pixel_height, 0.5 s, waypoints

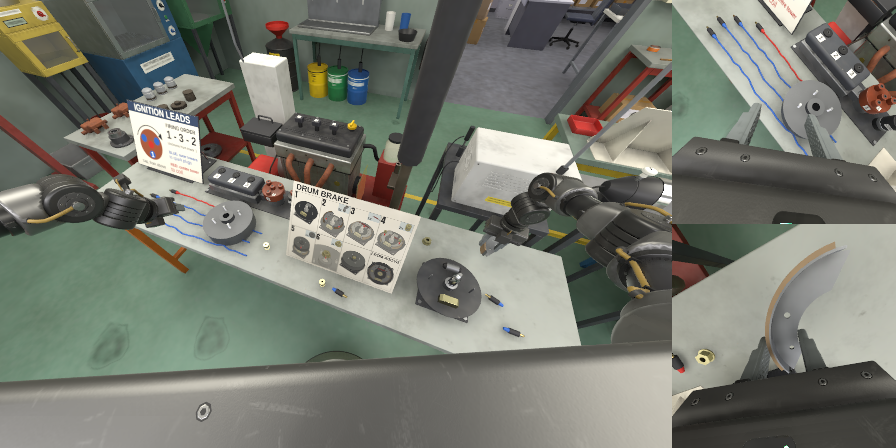R 554 701 414, 0 100 0, 85 0 -53, 38. L -521 540 442, -22 77 60, 94 0 34, 62. Base. Camera 786, 0 81 59, 100 0 0

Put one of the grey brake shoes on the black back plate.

R489246118500567500489 L168210246 B500500500
